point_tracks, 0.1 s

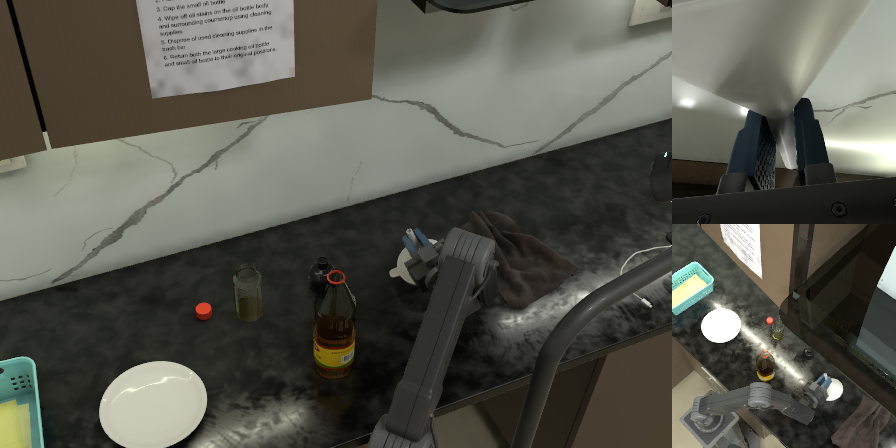R 162 36 1727, -44 -64 64, -84 53 -4, 17. Camera 1336, 2 -73 -68
0: (443.1, 279.4, 1.651)
1: (420.7, 235.4, 1.728)
2: (405.6, 245.0, 1.727)

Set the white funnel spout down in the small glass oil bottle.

0: (433.5, 273.7, 1.648)
1: (400.9, 233.0, 1.716)
2: (394.2, 240.2, 1.718)
